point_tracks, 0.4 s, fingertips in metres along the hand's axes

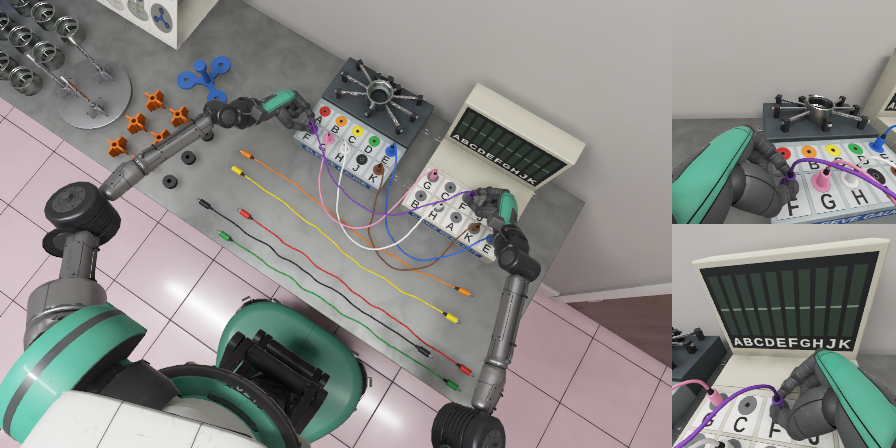R 317 -61 1021, -50 -27 82, 66 -74 16, 0, tips 17 36 124, 17 58 126, 7 45 64, -10 43 56, -22 42 51. L -65 -241 1060, 63 41 66, -42 89 -16, 1, tips 17 -36 124, 16 -58 126, 6 -45 63, -10 -43 56, -22 -41 52. Base. Camera 1877, 0 -22 -98
0: (515.5, 209.7, 0.923)
1: (469.4, 200.0, 1.019)
2: (474.7, 193.6, 1.023)
3 thumb: (0.017, 0.036, 0.124)
4 index: (0.017, 0.058, 0.126)
5 middle: (0.007, 0.045, 0.064)
6 ring: (-0.010, 0.043, 0.056)
7 little: (-0.022, 0.042, 0.051)
10: (271.6, 92.2, 0.981)
11: (305.9, 126.4, 1.059)
12: (309.6, 119.0, 1.062)
13 thumb: (0.017, -0.036, 0.124)
14 index: (0.016, -0.058, 0.126)
15 middle: (0.006, -0.045, 0.063)
16 ring: (-0.010, -0.043, 0.056)
17 little: (-0.022, -0.041, 0.052)
base: (0.000, 0.000, 0.000)

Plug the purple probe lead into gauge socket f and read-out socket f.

0: (512.2, 211.1, 0.938)
1: (466.8, 202.2, 1.035)
2: (472.1, 195.9, 1.038)
3 thumb: (0.018, 0.062, 0.113)
4 index: (0.021, 0.029, 0.112)
5 middle: (0.007, 0.045, 0.063)
7 little: (-0.022, 0.041, 0.052)
10: (272.7, 95.9, 0.997)
11: (305.8, 129.9, 1.074)
12: (309.5, 122.7, 1.078)
13 thumb: (0.018, -0.060, 0.113)
14 index: (0.021, -0.030, 0.112)
16 ring: (-0.010, -0.043, 0.057)
17 little: (-0.022, -0.042, 0.050)
